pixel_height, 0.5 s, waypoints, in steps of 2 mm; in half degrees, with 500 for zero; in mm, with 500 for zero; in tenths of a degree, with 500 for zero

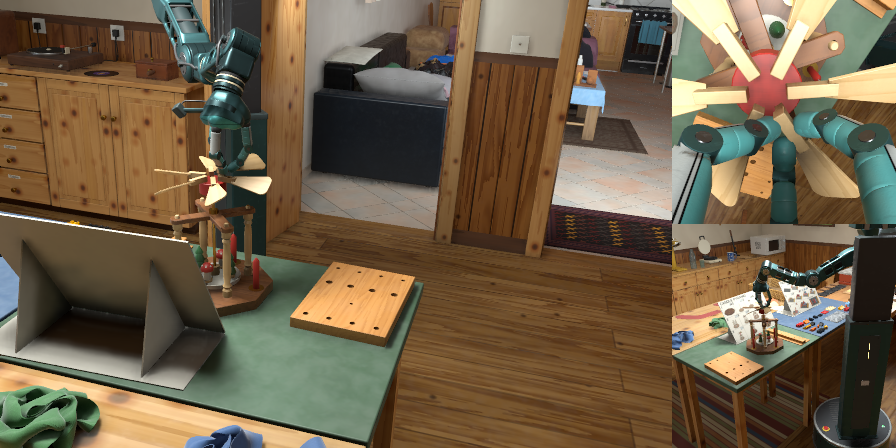R -207 436 1338, -1 100 8, 33 -7 94, 9, tips 0 -12 151, 15 9 153, -9 5 151. Base. Camera 1502, 2 38 92, 100 -5 0

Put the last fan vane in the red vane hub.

R226167531500499500491t500503499i492495496m504498498 B500500500
